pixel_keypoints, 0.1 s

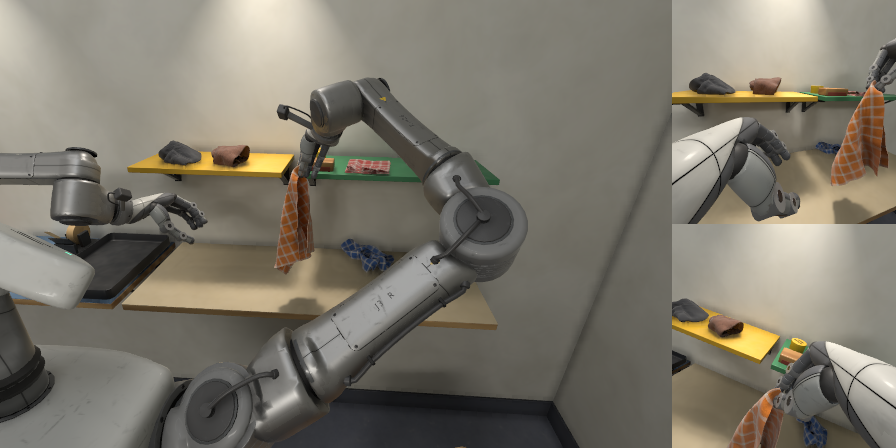R -78 -126 813, -34 74 58, 8 -60 80, 0, tips 18 47 134, 25 59 136, 6 51 134, -11 52 132. L -337 13 816, 64 62 45, -6 63 -78, 47, tips 13 -19 134, 25 -82 136, 6 -83 135, -11 -82 132. Base. Camera 622, 2 -91 -42

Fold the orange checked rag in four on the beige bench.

R480350500t501515494i497487495m500499500r500501500 L314459492355519498364497490t501495500i500505500m500504500r500506500 B500500500
